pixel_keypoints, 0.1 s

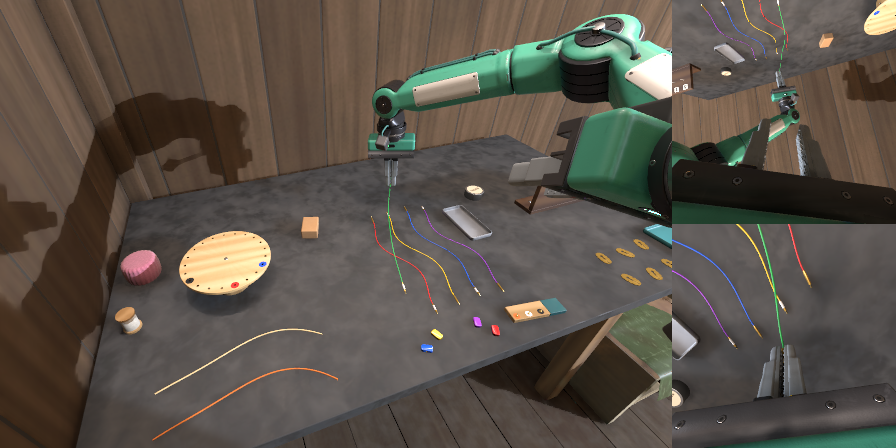R 144 -115 887, 9 80 59, -98 -4 19, 2. L 192 -40 316, -13 -9 99, -95 -26 -15, 29. Camera 540, -2 -79 -61

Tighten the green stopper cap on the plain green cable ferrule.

R546387534546448536540448532 L850422501
